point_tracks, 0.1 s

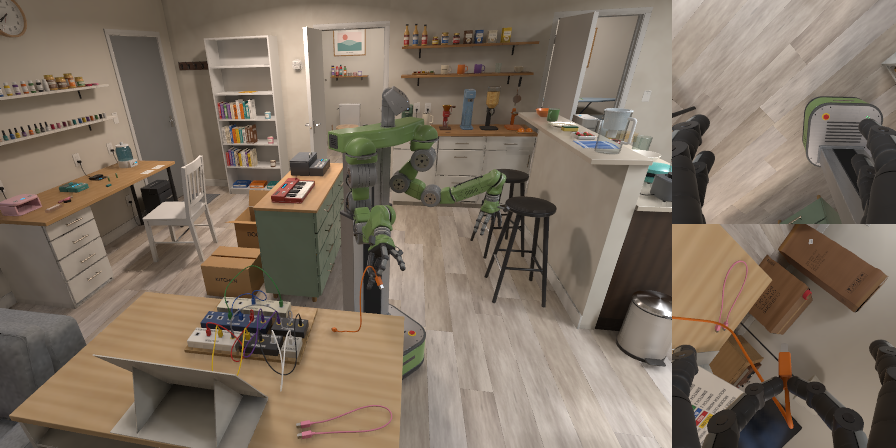R 145 167 1192, -10 78 -62, 56 -47 -68, 126, tips 18 -84 143, 18 82 143, -18 10 146, -18 -8 146. L 759 17 1850, 3 90 43, -81 28 -52, 126, tips 18 74 147, 18 -74 147, -18 -74 147, -18 74 147. Base. Camera 1775, -4 -90 -43
0: (380.9, 244.5, 1.267)
1: (366.0, 282.9, 1.242)
2: (395.4, 265.9, 1.143)
3: (0.018, -0.084, 0.143)
4: (0.018, 0.082, 0.143)
5: (-0.018, 0.010, 0.146)
6: (-0.018, -0.008, 0.146)
10: (490.3, 204.2, 1.798)
11: (477.9, 230.6, 1.812)
12: (495.3, 222.4, 1.887)
13: (0.018, 0.074, 0.147)
14: (0.018, -0.074, 0.147)
15: (-0.018, -0.074, 0.147)
16: (-0.018, 0.074, 0.147)
base: (0.000, 0.000, 0.000)

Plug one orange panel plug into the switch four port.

0: (377.1, 236.3, 1.246)
1: (372.1, 277.8, 1.214)
2: (392.3, 251.4, 1.116)
5: (-0.018, -0.006, 0.138)
6: (-0.018, 0.007, 0.138)
10: (490.2, 204.2, 1.798)
11: (477.9, 230.5, 1.812)
12: (495.3, 222.3, 1.888)
